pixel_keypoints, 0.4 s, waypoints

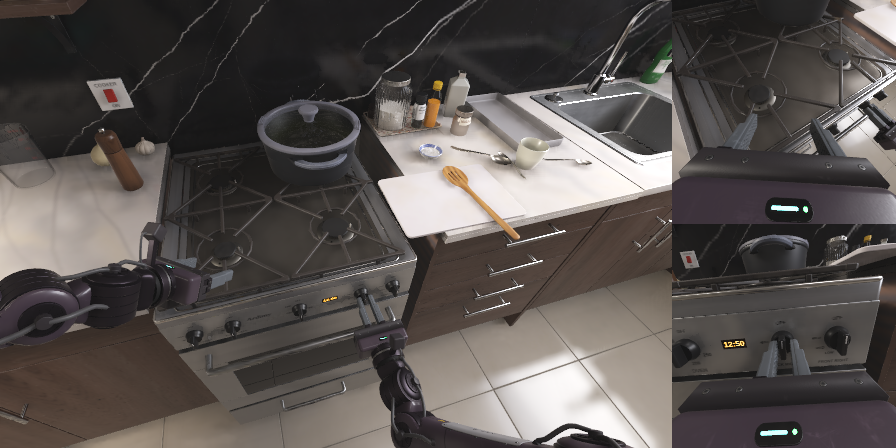R 73 192 780, -28 -69 67, 96 -20 19, 17. L -254 91 635, 26 -4 96, 94 25 -24, 76. Base. Head 0 46. Camera 1487, 0 -70 -72

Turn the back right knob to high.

R547684500524617502533613497 L325586500393577500353556500
